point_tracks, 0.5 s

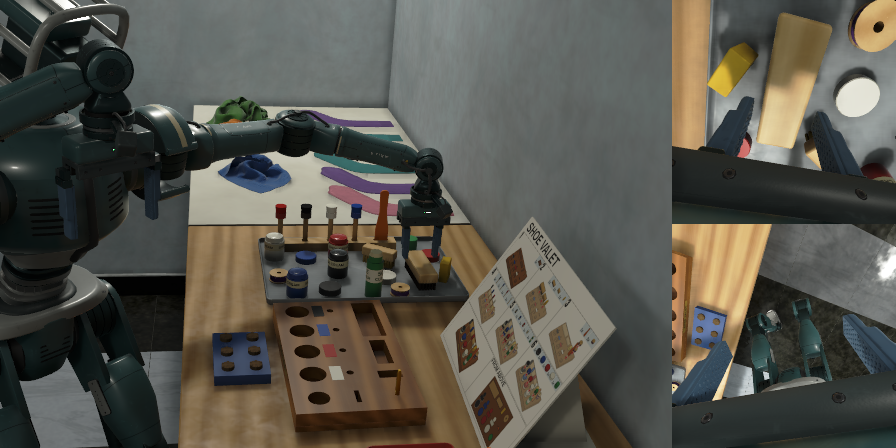R -303 -7 1165, -5 92 39, -74 22 -63, 110. L 190 63 1937, -5 92 39, -98 3 -19, 58. Base. Camera 859, 5 -92 -39
0: (107.3, 133.0, 1.119)
1: (153.5, 207.8, 1.206)
2: (66.6, 228.8, 1.124)
10: (424.0, 201.5, 1.890)
11: (402.4, 251.3, 1.930)
12: (435.6, 250.3, 1.945)
base: (0.000, 0.000, 0.000)

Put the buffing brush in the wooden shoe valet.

0: (107.5, 133.1, 1.119)
1: (153.6, 207.9, 1.207)
2: (66.8, 228.8, 1.124)
10: (423.3, 210.2, 1.900)
11: (401.6, 259.7, 1.939)
12: (434.7, 258.8, 1.953)
